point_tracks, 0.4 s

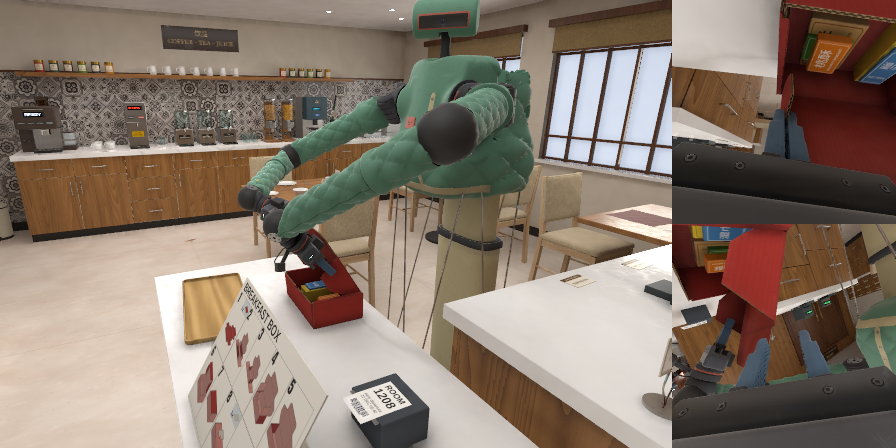R -123 -5 1396, 85 42 -31, 48 -39 79, 37. L -16 133 1194, 64 61 47, -33 -34 88, 2. Base. Camera 1499, 0 -96 -29
0: (269.4, 207.1, 1.434)
1: (293.5, 224.9, 1.374)
2: (302.8, 218.3, 1.419)
10: (301.1, 244.7, 1.138)
11: (328.1, 267.6, 1.204)
12: (330.6, 270.9, 1.185)
base: (0.000, 0.000, 0.000)

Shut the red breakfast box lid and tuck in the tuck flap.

0: (275.0, 204.7, 1.456)
1: (293.0, 222.0, 1.376)
2: (305.2, 214.2, 1.410)
10: (301.1, 244.8, 1.138)
11: (328.0, 267.5, 1.205)
12: (330.6, 271.0, 1.185)
